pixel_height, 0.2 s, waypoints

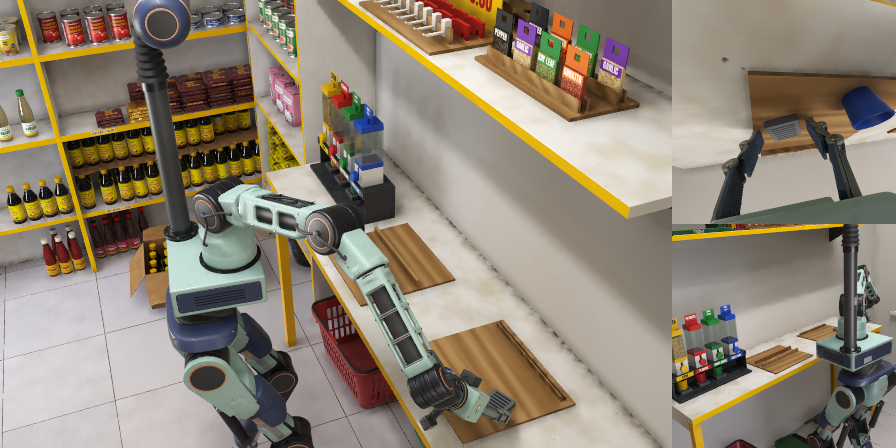R 288 1187 1057, 52 72 47, -67 0 74, 74. Base. Camera 1226, -2 56 83, 100 3 0

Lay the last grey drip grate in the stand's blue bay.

R487404039500500500474 B500500500
